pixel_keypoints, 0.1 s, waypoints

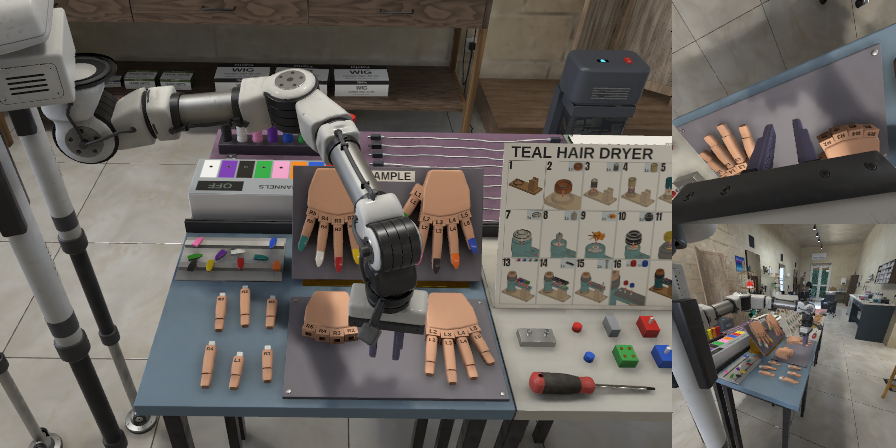R 77 197 923, 1 76 65, -99 -10 13, 25. Base. Camera 1665, 2 -77 -64

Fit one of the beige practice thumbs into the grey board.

R495613493510694493481687494 B500500500
